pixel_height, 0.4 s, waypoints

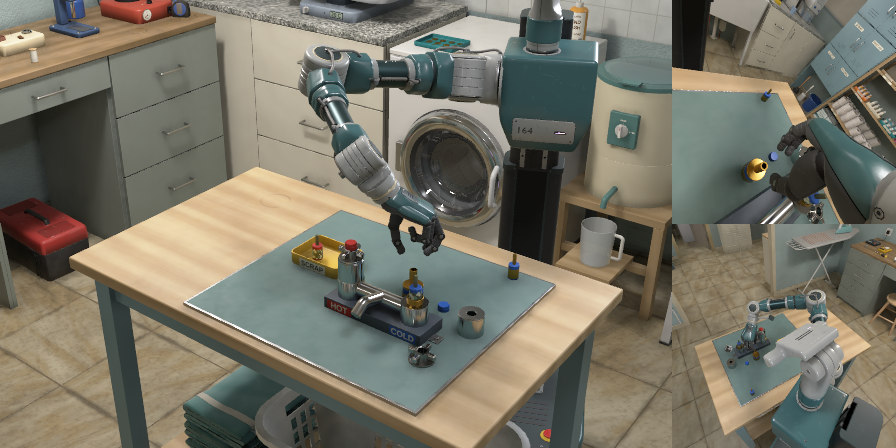R 140 866 1537, 1 100 -1, 100 -1 3, 34, tips 15 23 124, 24 71 125, 6 72 125, -10 40 66, -21 39 59. Base. Camera 1001, -1 47 88, 100 1 0

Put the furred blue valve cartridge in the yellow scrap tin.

R415246171501552499499t500499500i500500500m500499500r500500501l501500500
